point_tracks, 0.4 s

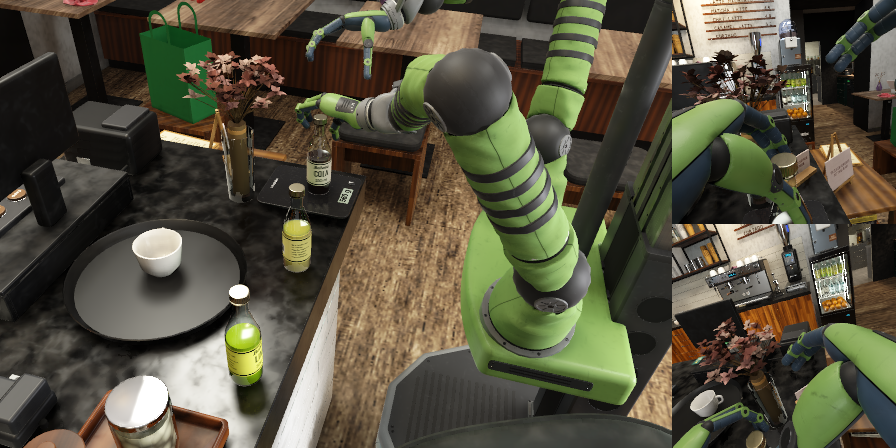R 7 -347 1217, -42 90 -14, -89 -39 23, 118, tips 15 -28 141, 23 110 144, 6 110 144. L -28 -211 1235, -33 26 91, 87 44 20, 55, tips 15 -7 146, 23 -76 144, 6 -76 144. Camera 772, 4 -79 -61
0: (361.4, 16.4, 1.234)
1: (367.0, 73.5, 1.201)
2: (310.2, 53.0, 1.233)
3: (0.015, -0.028, 0.141)
4: (0.023, 0.110, 0.144)
5: (0.006, 0.110, 0.144)
10: (341.2, 102.5, 1.127)
11: (337.2, 135.3, 1.243)
12: (307.4, 119.1, 1.228)
13: (0.015, -0.007, 0.146)
14: (0.023, -0.076, 0.144)
15: (0.006, -0.076, 0.144)

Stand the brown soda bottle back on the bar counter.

10: (340.6, 102.7, 1.125)
11: (333.8, 134.0, 1.240)
12: (309.7, 120.9, 1.228)
13: (0.015, -0.014, 0.146)
14: (0.023, -0.067, 0.144)
15: (0.006, -0.066, 0.144)
